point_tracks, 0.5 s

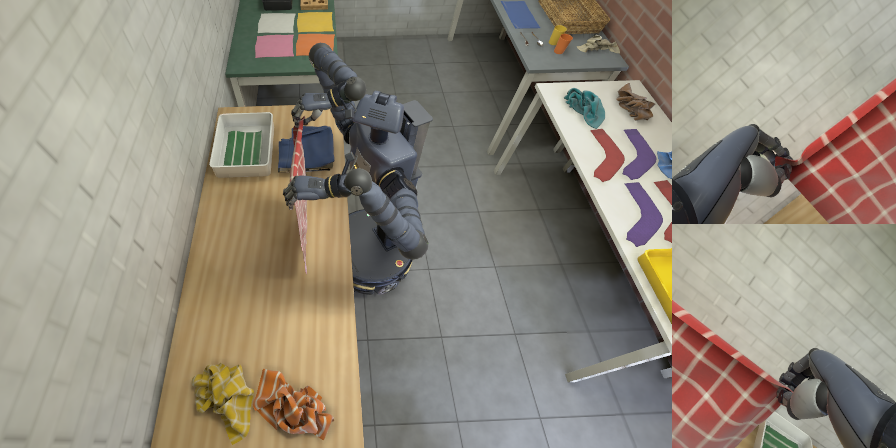R -122 -344 1246, -49 50 71, -87 -18 -46, 0, tips 15 48 121, 20 58 126, 3 54 124, -13 51 122, -28 53 110. L -125 -77 1079, -49 42 76, 86 33 38, 0, tips 16 -48 120, 22 -59 126, 4 -53 124, -12 -51 122, -28 -53 109. Base. Camera 1423, -1 -53 -85
0: (315.2, 97.3, 1.161)
1: (302.2, 124.3, 1.251)
2: (297.0, 122.5, 1.242)
3: (0.015, 0.048, 0.121)
4: (0.020, 0.058, 0.126)
5: (0.003, 0.054, 0.124)
6: (-0.013, 0.051, 0.122)
7: (-0.028, 0.053, 0.110)
10: (310.9, 176.4, 0.987)
11: (296.2, 198.5, 1.082)
12: (290.1, 196.1, 1.075)
13: (0.016, -0.048, 0.120)
14: (0.022, -0.059, 0.126)
15: (0.004, -0.053, 0.124)
16: (-0.012, -0.051, 0.122)
17: (-0.028, -0.053, 0.109)
base: (0.000, 0.000, 0.000)

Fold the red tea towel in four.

0: (311.3, 99.9, 1.170)
1: (298.5, 126.4, 1.260)
2: (293.3, 124.6, 1.250)
3: (0.019, 0.069, 0.110)
4: (0.019, 0.040, 0.118)
5: (0.004, 0.049, 0.121)
7: (-0.028, 0.052, 0.110)
10: (306.2, 180.1, 1.001)
11: (292.1, 201.4, 1.096)
12: (286.0, 199.0, 1.089)
13: (0.018, -0.067, 0.110)
14: (0.020, -0.040, 0.118)
15: (0.004, -0.049, 0.121)
